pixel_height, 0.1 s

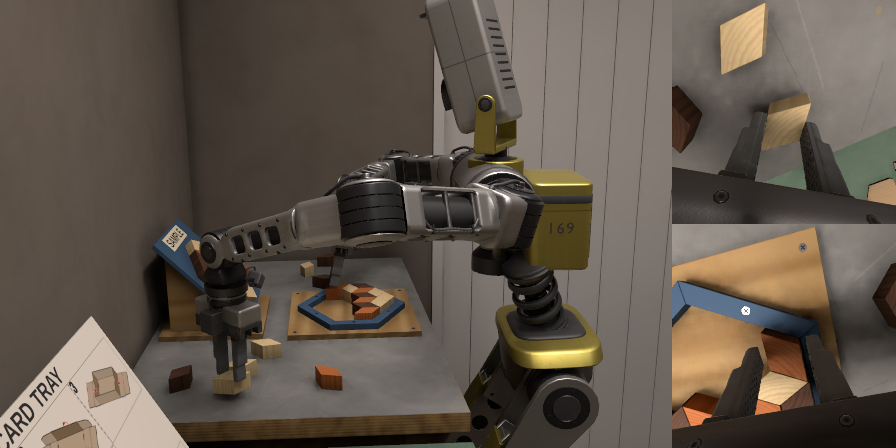R -14 478 1507, -20 98 0, -2 0 100, 39. L -185 488 1051, 0 100 0, 76 1 -65, 32. Base. Camera 538, -1 23 97, 100 2 0

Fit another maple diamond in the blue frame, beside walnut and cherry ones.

R333271072500505499515 L232353075500495500497
